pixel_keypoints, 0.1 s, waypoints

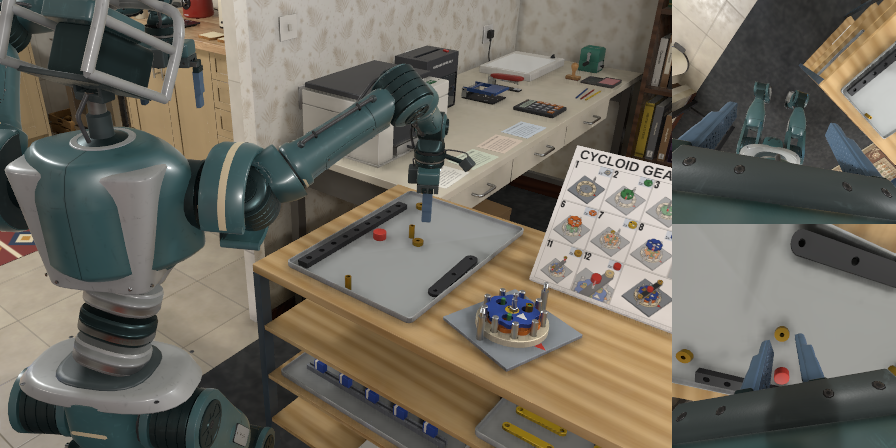R 206 -25 1491, 1 89 46, -16 46 -88, 28. L -338 -255 1349, 1 88 47, 98 8 -17, 110. Base. Camera 780, -1 -88 -47

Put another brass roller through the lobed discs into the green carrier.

R580408530578473529577486530 L328226500 B500500500
